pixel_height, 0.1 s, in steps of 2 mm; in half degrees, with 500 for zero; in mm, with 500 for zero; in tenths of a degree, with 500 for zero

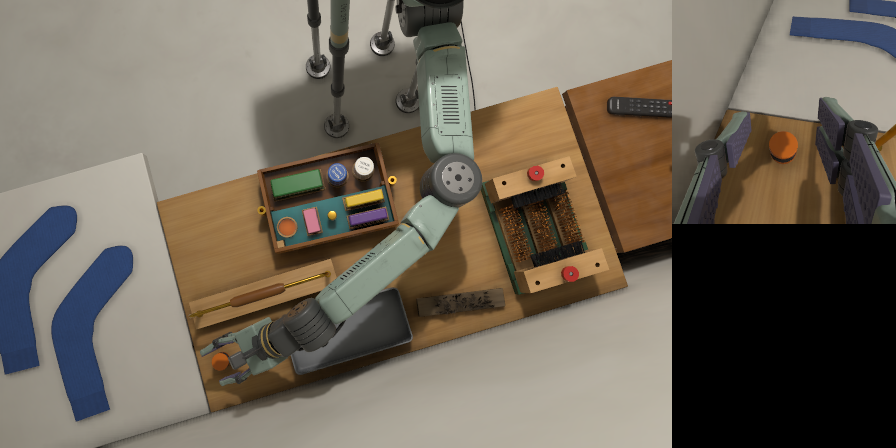R -226 1015 -168, -74 57 -36, -44 0 90, 56. Base. Camera 1923, 0 99 11, 100 0 0

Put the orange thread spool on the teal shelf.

R221362447500500499494 B500500500
